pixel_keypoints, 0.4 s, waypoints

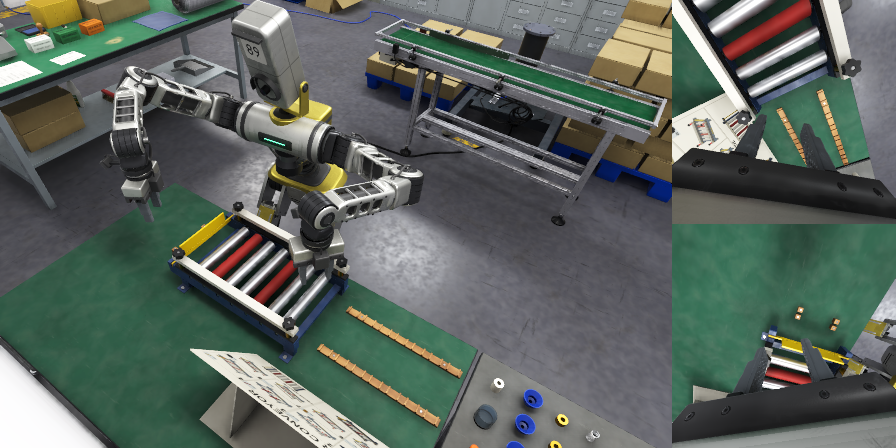R -477 -36 1081, -4 70 71, 4 -71 70, 47. L -47 119 956, -5 70 71, 95 -18 25, 48. Base. Camera 997, 5 -70 -71

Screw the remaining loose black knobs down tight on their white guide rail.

done
